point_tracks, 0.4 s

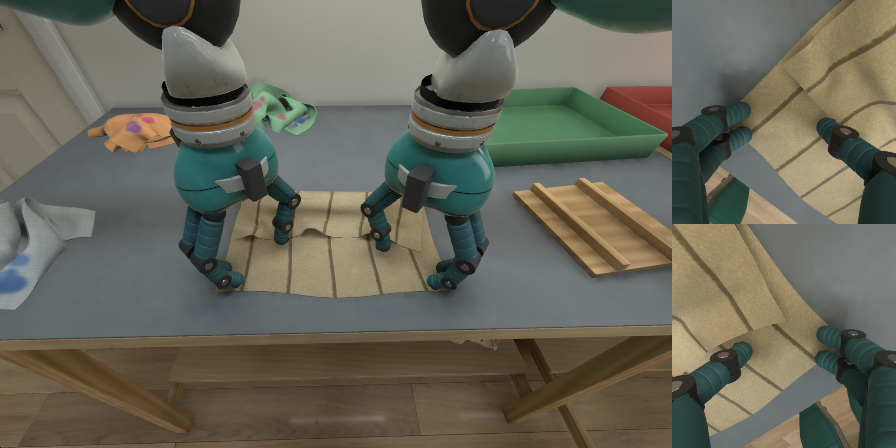R 86 36 315, 1 71 70, 79 42 -44, 54, tips 0 -36 145, 12 35 147, -12 35 147. L -93 31 319, -1 71 70, 68 -51 53, 55, tips 0 37 145, 12 -36 147, -12 -35 146. Base. Head 0 45. Camera 265, 0 -71 -71
0: (437.0, 163.3, 0.230)
1: (382.4, 239.7, 0.331)
2: (441.5, 270.4, 0.298)
3: (0.000, -0.036, 0.145)
4: (0.012, 0.035, 0.147)
5: (-0.012, 0.035, 0.147)
10: (226.5, 159.1, 0.234)
11: (280.1, 232.8, 0.338)
12: (225.7, 269.7, 0.299)
13: (0.000, 0.037, 0.145)
14: (0.012, -0.036, 0.147)
15: (-0.012, -0.035, 0.146)
base: (0.000, 0.000, 0.000)
head: (-0.002, 0.785)

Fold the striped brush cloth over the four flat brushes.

0: (437.0, 166.6, 0.233)
1: (382.5, 241.3, 0.334)
2: (440.0, 271.7, 0.302)
3: (0.000, -0.033, 0.145)
4: (0.012, 0.033, 0.146)
5: (-0.012, 0.033, 0.146)
10: (227.6, 163.1, 0.237)
11: (279.9, 235.5, 0.341)
12: (227.4, 271.4, 0.302)
13: (0.000, 0.033, 0.145)
14: (0.012, -0.034, 0.147)
15: (-0.012, -0.034, 0.146)
head: (-0.005, 0.784)
